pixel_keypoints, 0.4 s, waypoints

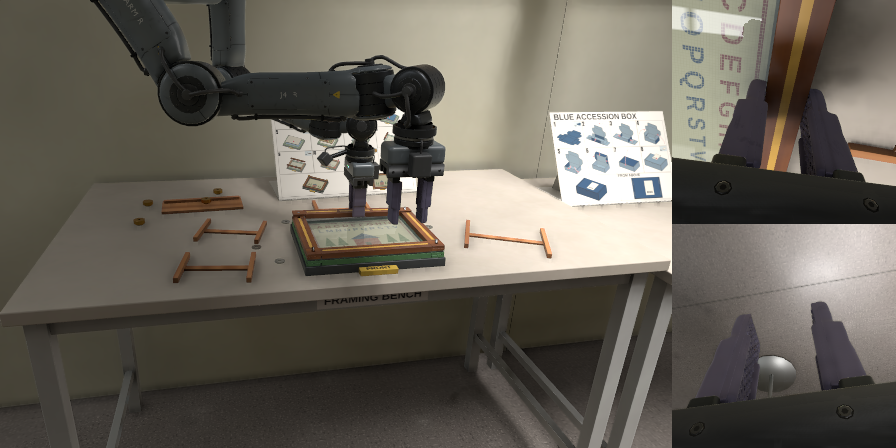R 121 -16 882, -3 93 37, 98 -6 21, 40. L 50 -36 1257, -4 93 37, -21 -37 91, 27. Base. Camera 485, 3 -93 -37

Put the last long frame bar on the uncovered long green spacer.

R576381500 L522404488518471487520477507 B500500500
